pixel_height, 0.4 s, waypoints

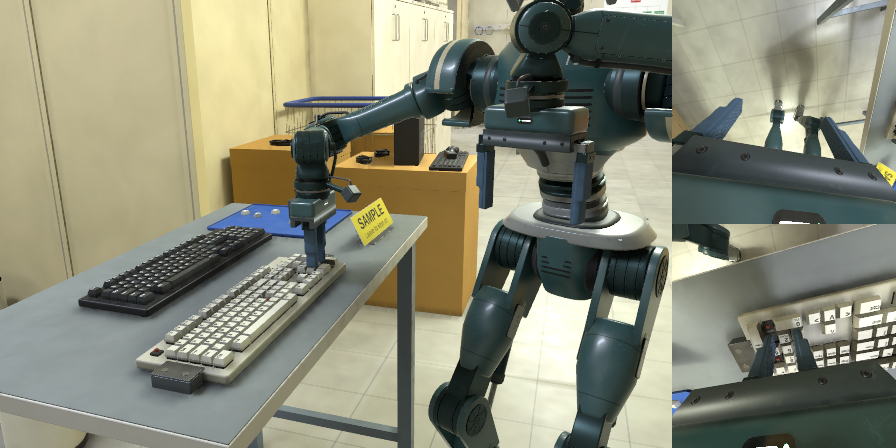R -49 374 1080, 0 100 -1, -35 0 -94, 26. L 233 191 725, 0 100 0, -72 0 70, 110. Base. Camera 419, -1 28 96, 100 3 0

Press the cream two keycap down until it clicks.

R315255048500501500496 L528205228 B500500500
